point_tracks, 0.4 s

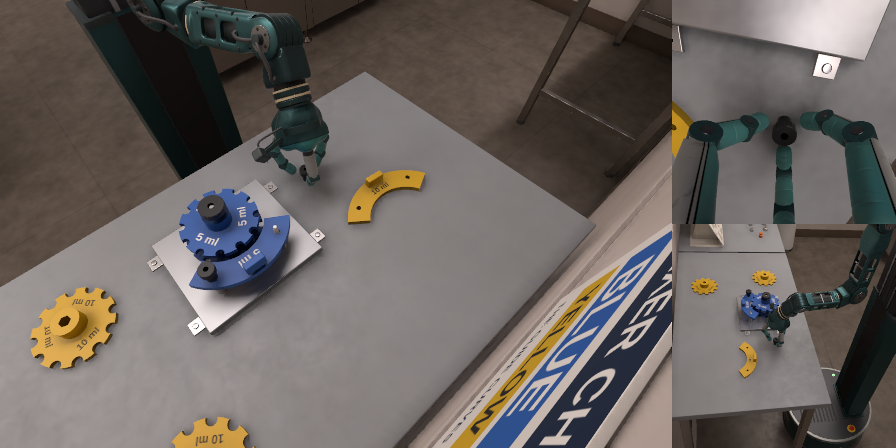R -59 -108 711, 3 52 85, -36 -79 49, 38, tips 0 -27 152, 24 14 153, -24 14 152. Base. Camera 575, -3 -53 -85
0: (297.9, 122.5, 0.609)
1: (309.8, 179.2, 0.697)
2: (300.5, 158.0, 0.726)
3: (0.000, -0.027, 0.152)
4: (0.024, 0.014, 0.153)
5: (-0.024, 0.014, 0.152)
base: (0.000, 0.000, 0.000)

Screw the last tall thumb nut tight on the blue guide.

0: (297.7, 122.2, 0.608)
1: (308.0, 175.1, 0.701)
2: (302.1, 161.6, 0.720)
3: (0.000, -0.016, 0.152)
4: (0.013, 0.008, 0.153)
5: (-0.013, 0.007, 0.152)
